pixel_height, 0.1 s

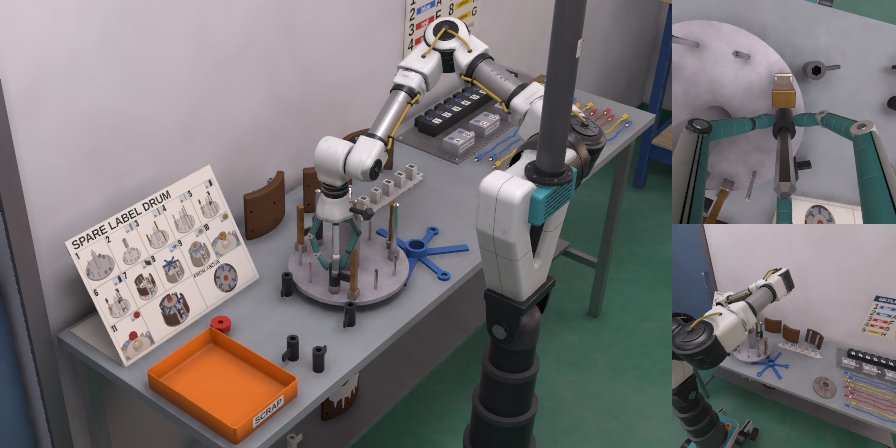R 7 1354 1827, 0 100 -1, -84 0 -55, 23, tips 0 -18 199, 15 10 199, -15 9 199. Base. Camera 1463, 0 56 83, 100 -1 0

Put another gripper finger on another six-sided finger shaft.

R333263119500500500505t500496500i503502500m496502500 B500500500
